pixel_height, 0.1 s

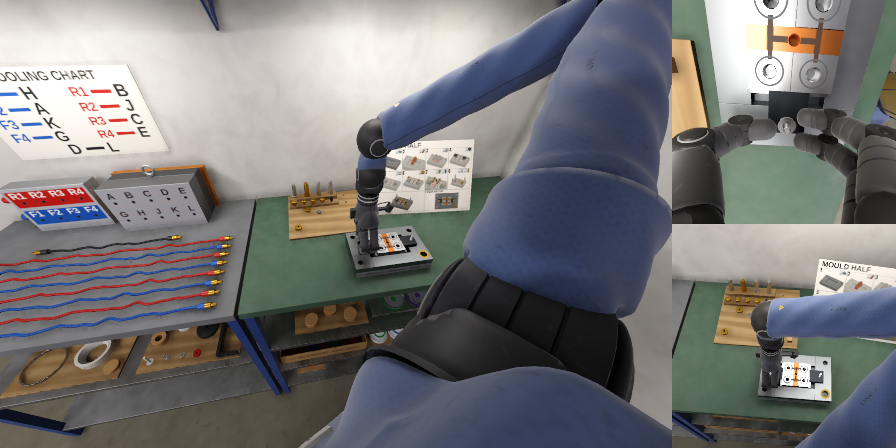R 89 546 536, -1 100 -1, 17 -1 -99, 19, tips 0 -19 157, 15 23 159, -15 22 159. Base. Head -44 40. Camera 608, 0 65 76, 100 0 0

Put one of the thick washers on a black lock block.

R361237085500503500490t500501499i500497500m500497500 B500500500 E500500
